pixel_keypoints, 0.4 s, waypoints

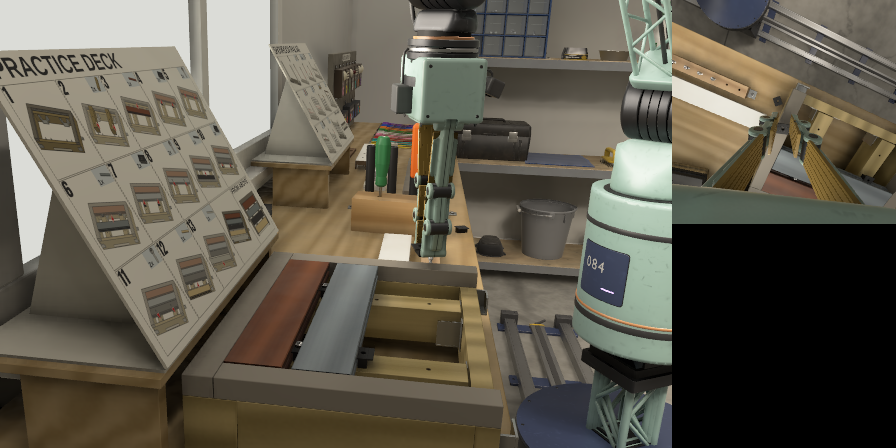R 131 17 883, -2 96 29, 13 29 -95, 23. Base. Camera 388, 3 -96 -28

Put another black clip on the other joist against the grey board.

R581417411575552401574561423 B500500500
